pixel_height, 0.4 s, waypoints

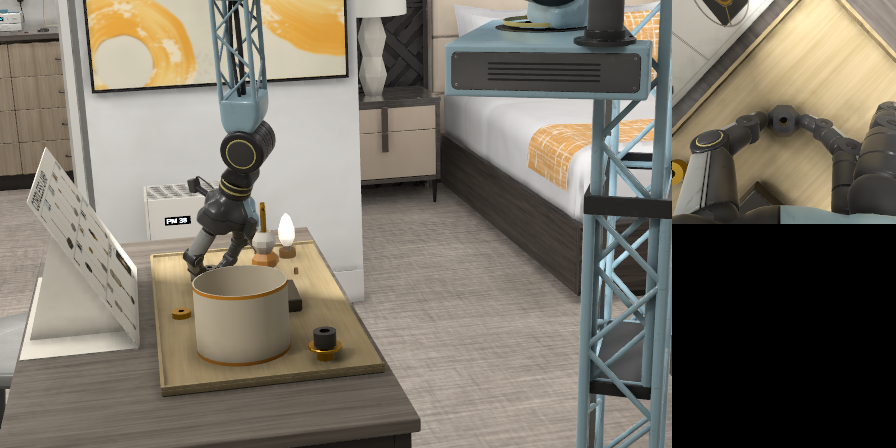R -258 645 1926, -32 91 26, 62 0 79, 40, tips 0 -33 176, 30 120 161, 0 30 178, -30 120 161. Camera 683, -1 28 96, 100 3 0

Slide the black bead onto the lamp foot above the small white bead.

R211265044500499500484t500508498i500489508m500487497r500488508
